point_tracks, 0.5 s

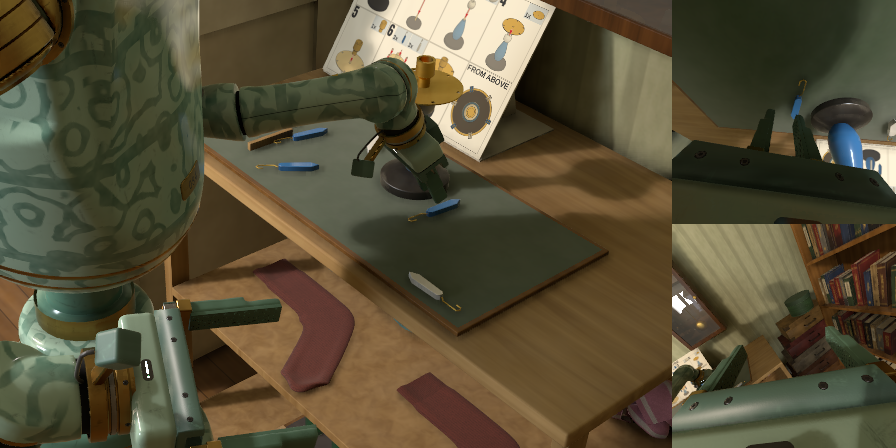R -42 116 846, 95 -7 31, 26 74 -63, 110. L 143 -54 1606, 38 61 70, -47 -52 71, 27. Base. Camera 1656, 4 -83 -56
0: (126.4, 389.6, 0.809)
1: (263.0, 306.0, 0.886)
2: (300.8, 442.8, 0.805)
10: (404.1, 132.7, 1.522)
11: (422.7, 179.0, 1.623)
12: (439.3, 194.7, 1.589)
base: (0.000, 0.000, 0.000)

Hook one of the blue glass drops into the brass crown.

0: (126.2, 389.4, 0.809)
1: (262.8, 305.8, 0.887)
2: (300.6, 442.5, 0.805)
10: (411.2, 125.1, 1.546)
11: (424.4, 171.8, 1.648)
12: (443.9, 185.6, 1.617)
